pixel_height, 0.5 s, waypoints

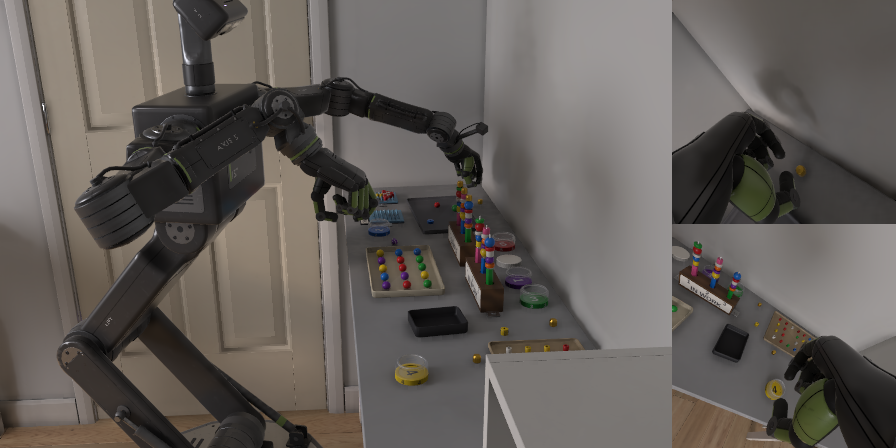R 0 421 1181, 0 100 1, 100 0 -8, 13, tips 17 27 106, 18 67 107, 7 44 74, -10 40 66, -21 39 60. L 365 610 1978, 22 97 -12, -48 0 -88, 7, tips 18 -31 106, 18 -63 108, 6 -43 74, -10 -40 66, -21 -40 59. Base. Camera 660, -1 34 94, 100 4 0

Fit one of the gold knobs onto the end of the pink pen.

R345223239500500500501t500499500i500500500m500500500r500501500l500500500 L480200008500500500499t500500500i500500500m500500500r500500500l500500500 B500500500
